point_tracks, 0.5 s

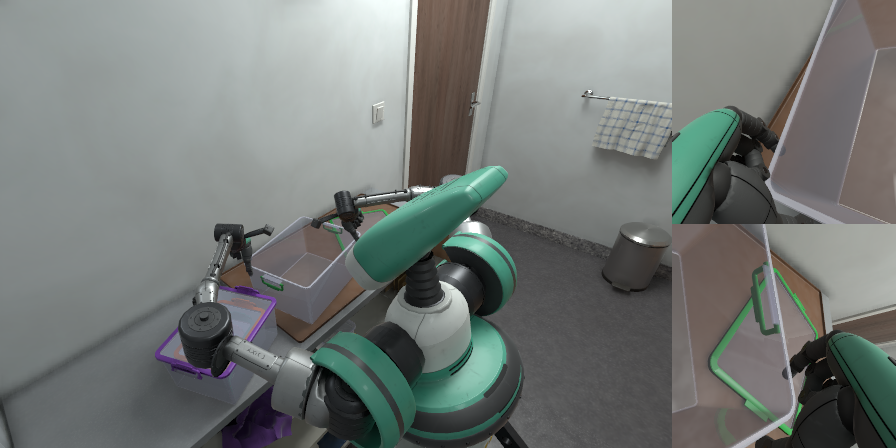R 67 39 1247, 40 73 55, -21 -51 83, 39, tips 15 10 124, 15 84 125, 6 44 74, -9 39 64, -21 40 58. L -273 129 1161, 9 83 55, 22 52 -83, 40, tips 15 -9 124, 15 -84 125, 7 -44 74, -10 -40 63, -21 -39 59. Base. Camera 866, -6 -84 -54
0: (340.6, 208.0, 1.181)
1: (356.8, 239.1, 1.223)
2: (352.3, 229.9, 1.272)
3: (0.015, 0.010, 0.124)
4: (0.015, 0.084, 0.125)
5: (0.006, 0.044, 0.074)
6: (-0.009, 0.039, 0.064)
7: (-0.021, 0.040, 0.058)
10: (240.3, 232.6, 1.095)
11: (249.2, 269.3, 1.136)
12: (248.8, 257.8, 1.185)
13: (0.015, -0.009, 0.124)
14: (0.015, -0.084, 0.125)
15: (0.007, -0.044, 0.074)
16: (-0.010, -0.040, 0.063)
17: (-0.021, -0.039, 0.059)
base: (0.000, 0.000, 0.000)

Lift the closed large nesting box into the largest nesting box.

0: (340.2, 199.6, 1.165)
1: (356.5, 231.4, 1.207)
2: (352.0, 222.4, 1.255)
6: (-0.010, 0.040, 0.065)
7: (-0.021, 0.040, 0.059)
10: (238.3, 224.0, 1.079)
11: (247.4, 261.5, 1.120)
12: (247.0, 250.4, 1.168)
13: (0.015, -0.010, 0.124)
15: (0.007, -0.043, 0.074)
16: (-0.010, -0.040, 0.066)
17: (-0.021, -0.040, 0.058)
